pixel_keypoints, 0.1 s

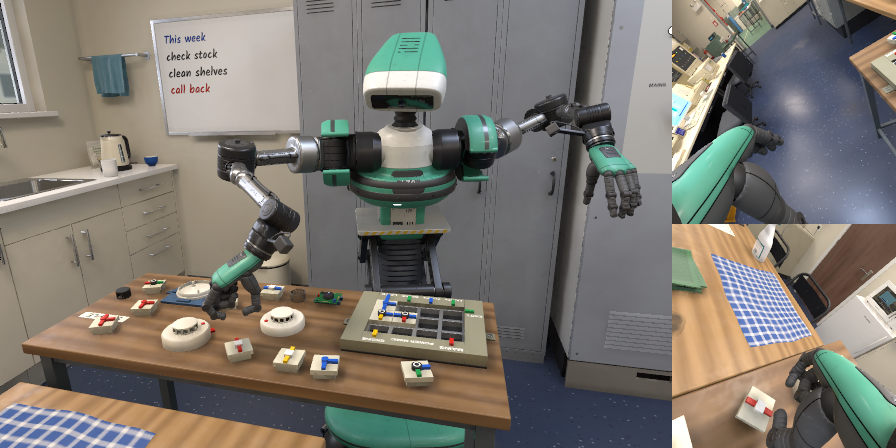R -200 187 852, 1 96 27, -94 10 -34, 17, tips 17 24 106, 17 70 108, 7 44 74, -10 40 66, -22 39 59. L 605 -42 986, 4 96 27, 1 -27 96, 96, tips 15 12 123, 21 -106 124, 4 -106 125, -13 -107 122, -28 -104 102. Base. Camera 1287, -3 -96 -28

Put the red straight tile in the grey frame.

R395562504407645502391649505t500500500i500500500m500500500r500500500l500500500 L769393500 B500500500
